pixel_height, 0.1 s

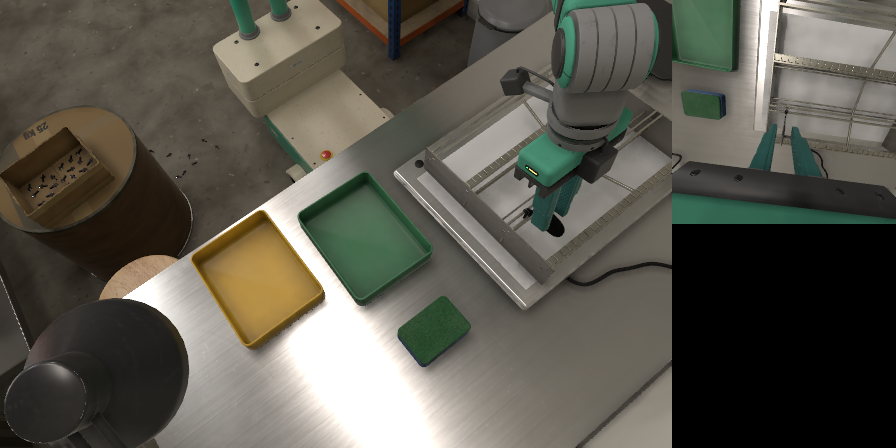R 237 621 305, 9 99 -12, 81 0 58, 26. Camera 751, -9 89 44, 99 10 0

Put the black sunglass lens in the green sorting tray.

R549216120500500500500
